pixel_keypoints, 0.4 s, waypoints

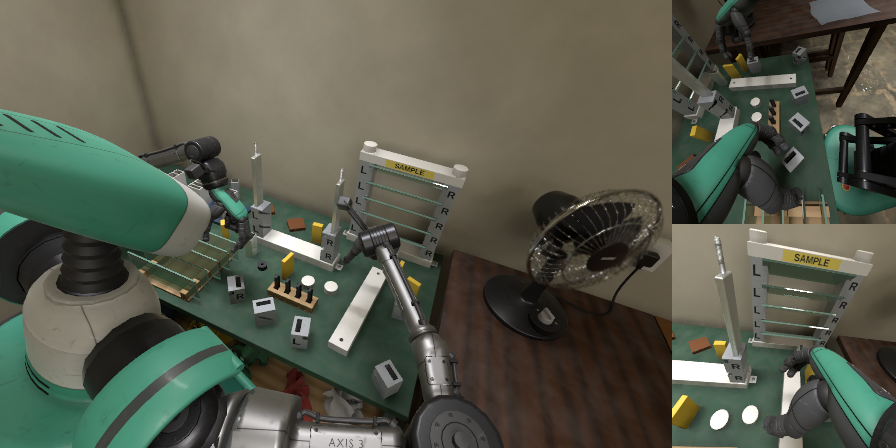R 52 72 803, -44 50 75, 64 -41 65, 65, tips 15 6 125, 23 87 126, 6 87 126, -10 40 66, -22 39 59. L -281 44 775, -41 87 27, -91 -35 -22, 55, tips 15 -12 124, 23 -81 125, 7 -82 126, -10 -41 66, -21 -39 59. Base. Camera 721, 10 -78 -62

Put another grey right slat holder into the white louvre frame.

R548514495513556505533537494t500502500i500499500m500497500r500500500l500500500 L401460500369516499401534501t500501500i500500500m500500500r500500499l500500500 B500500500
